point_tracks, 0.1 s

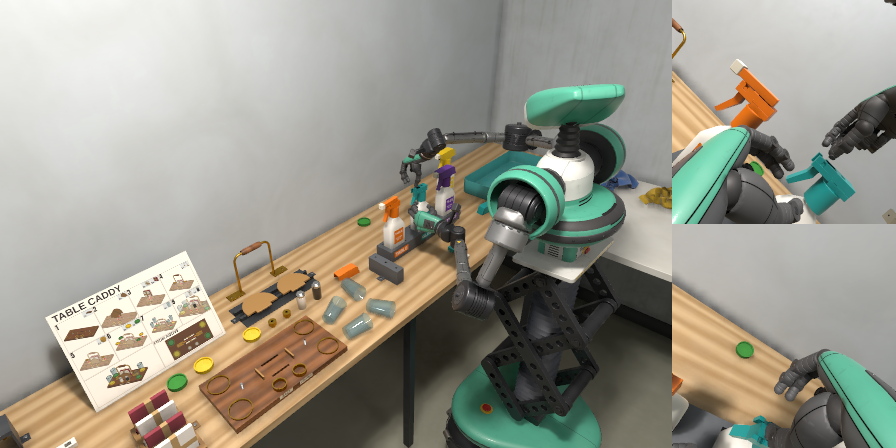R 290 -163 1830, 7 85 52, -61 -38 69, 33, tips 15 23 124, 24 70 125, 6 71 125, -10 40 66, -21 39 59. L 326 -66 1791, 7 -47 88, 100 8 -3, 30, tips 15 -24 125, 24 -69 125, 6 -69 126, -10 -40 66, -21 -39 59. Base. Camera 1100, -7 -85 -52
0: (410.7, 151.8, 1.767)
1: (415.4, 182.9, 1.812)
2: (405.4, 178.6, 1.848)
3: (0.015, 0.023, 0.124)
4: (0.024, 0.070, 0.125)
5: (0.006, 0.071, 0.125)
6: (-0.010, 0.040, 0.066)
7: (-0.021, 0.039, 0.059)
10: (424.7, 220.3, 1.685)
11: (428.1, 206.1, 1.790)
12: (414.9, 205.0, 1.792)
13: (0.015, -0.024, 0.125)
14: (0.024, -0.069, 0.125)
15: (0.006, -0.069, 0.126)
16: (-0.010, -0.040, 0.066)
17: (-0.021, -0.039, 0.059)
base: (0.000, 0.000, 0.000)

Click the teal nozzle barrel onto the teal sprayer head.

0: (411.9, 150.9, 1.759)
1: (417.5, 182.2, 1.803)
2: (405.9, 177.6, 1.843)
3: (0.015, 0.018, 0.124)
4: (0.024, 0.076, 0.125)
5: (0.006, 0.076, 0.125)
10: (423.8, 221.9, 1.679)
11: (428.5, 208.8, 1.785)
12: (413.9, 207.5, 1.788)
13: (0.015, -0.020, 0.125)
14: (0.024, -0.074, 0.125)
15: (0.006, -0.074, 0.126)
17: (-0.021, -0.039, 0.060)
